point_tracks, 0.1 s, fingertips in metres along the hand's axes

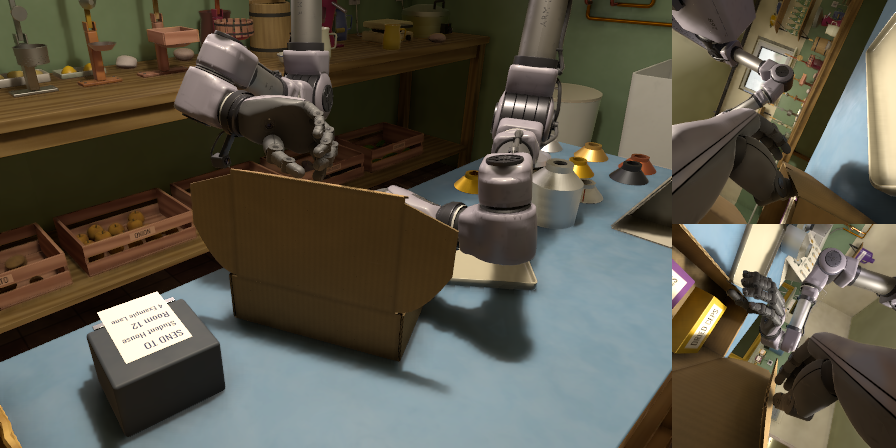R -37 -69 664, 30 61 -73, 95 -14 28, 10, tips 13 34 124, 22 59 125, 5 60 125, -12 60 122, -31 61 110. L 51 21 805, -72 50 48, 32 86 -41, 33, tips 15 -23 124, 23 -71 125, 5 -70 125, -13 -71 122, -33 -72 110. Base. Camera 471, 0 -89 -46
0: (284.6, 124.6, 0.752)
1: (295.0, 170.5, 0.660)
2: (317.7, 167.8, 0.668)
3 thumb: (0.013, 0.034, 0.124)
4 index: (0.022, 0.059, 0.125)
5 middle: (0.005, 0.060, 0.125)
6 ring: (-0.012, 0.060, 0.122)
7 little: (-0.031, 0.061, 0.110)
10: (430.0, 196.0, 0.747)
11: (373.5, 251.4, 0.794)
12: (361.8, 221.8, 0.816)
13 thumb: (0.015, -0.023, 0.124)
14 index: (0.023, -0.071, 0.125)
15 middle: (0.005, -0.070, 0.125)
16 ring: (-0.013, -0.071, 0.122)
17 little: (-0.033, -0.072, 0.110)
base: (0.000, 0.000, 0.000)

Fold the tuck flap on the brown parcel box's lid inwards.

0: (284.5, 122.7, 0.750)
1: (294.8, 168.8, 0.659)
2: (317.6, 166.1, 0.667)
3 thumb: (0.016, 0.035, 0.124)
4 index: (0.022, 0.058, 0.126)
5 middle: (0.005, 0.058, 0.125)
6 ring: (-0.012, 0.058, 0.122)
7 little: (-0.031, 0.059, 0.110)
10: (430.4, 194.7, 0.745)
11: (373.5, 250.1, 0.792)
12: (362.0, 220.9, 0.813)
13 thumb: (0.015, -0.024, 0.124)
14 index: (0.023, -0.070, 0.125)
15 middle: (0.005, -0.069, 0.125)
16 ring: (-0.013, -0.069, 0.122)
17 little: (-0.033, -0.071, 0.110)
